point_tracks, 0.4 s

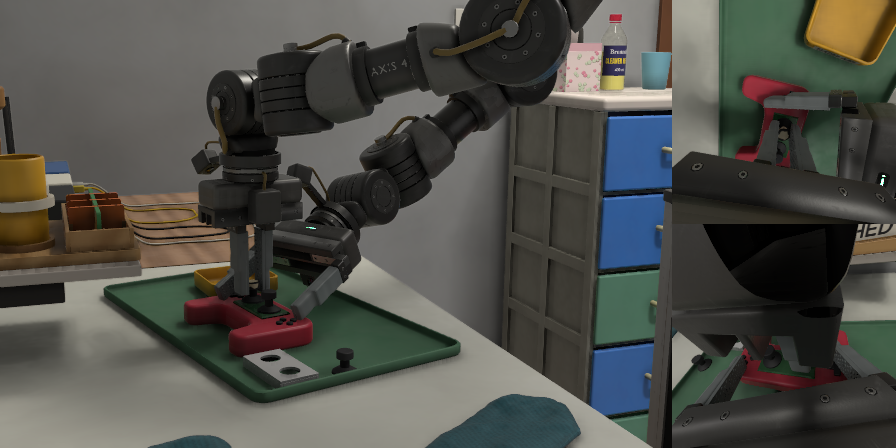R -84 84 1003, -57 55 -61, -78 -13 62, 110. L -98 67 1019, -1 98 20, 85 -10 52, 16. Camera 1108, 0 -98 -20
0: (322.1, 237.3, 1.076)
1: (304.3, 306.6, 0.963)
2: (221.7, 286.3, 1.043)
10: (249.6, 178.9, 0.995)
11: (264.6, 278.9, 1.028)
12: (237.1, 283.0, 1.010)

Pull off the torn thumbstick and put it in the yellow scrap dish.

0: (323.6, 248.9, 1.082)
1: (308.1, 324.5, 0.973)
2: (226.1, 303.1, 1.053)
10: (247.1, 163.2, 0.991)
11: (256.7, 264.9, 1.020)
12: (240.8, 267.2, 1.010)
